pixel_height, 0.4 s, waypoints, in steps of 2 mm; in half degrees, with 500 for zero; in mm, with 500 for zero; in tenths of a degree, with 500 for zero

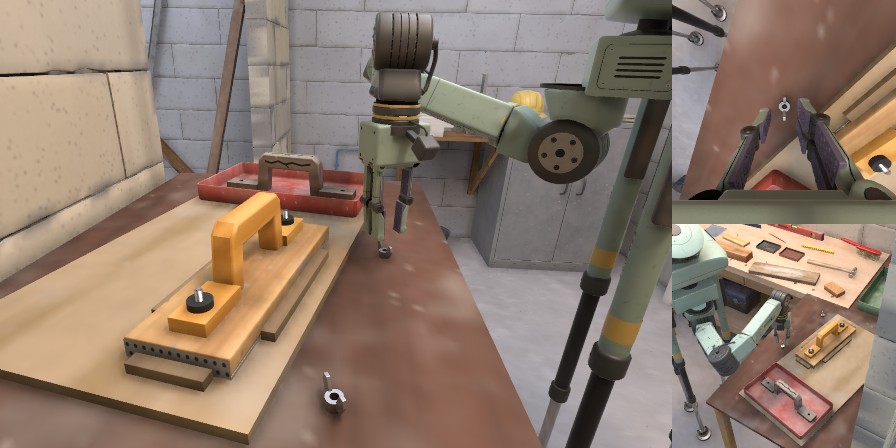R 82 221 550, 0 100 0, -90 0 -43, 33. Base. Camera 1169, 1 38 93, 100 -2 0

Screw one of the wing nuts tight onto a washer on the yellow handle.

R384242456500501500500 B500500500
